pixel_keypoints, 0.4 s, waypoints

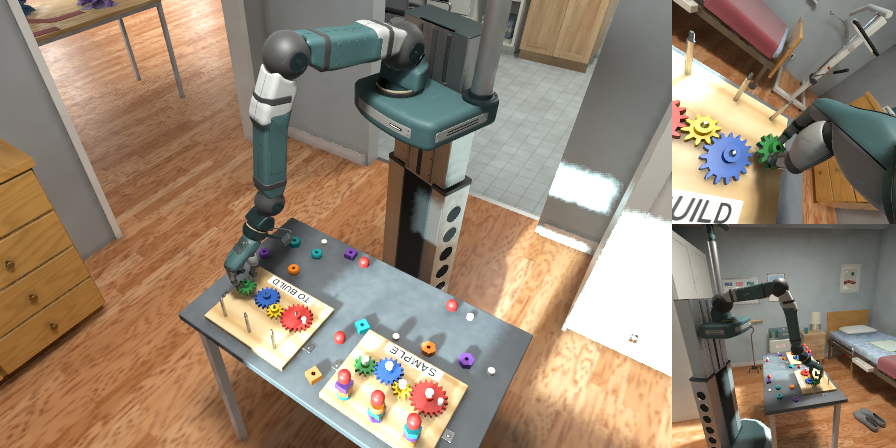R -242 153 1246, 1 74 67, -79 42 -45, 10, tips 16 29 125, 15 63 126, 7 45 65. Base. Camera 1020, -2 -74 -67

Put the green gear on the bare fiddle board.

R404545505412586506406592509t501506499i501492498m500500500 B500500500
